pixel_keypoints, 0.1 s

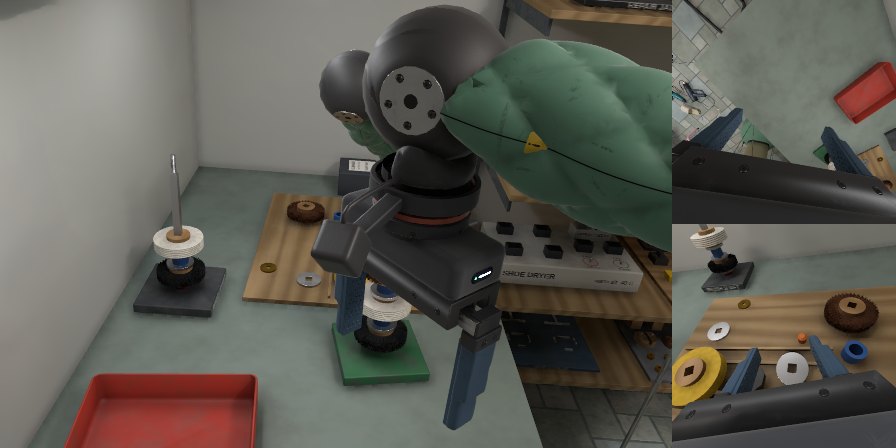R 41 -16 1479, -87 48 15, -15 -53 83, 68. L 48 101 453, -6 88 48, -61 -41 68, 110. Base. Camera 777, 6 -88 -48

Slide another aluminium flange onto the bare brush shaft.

R558463509520511509514483508 L583489499509633499627781499 B500500500
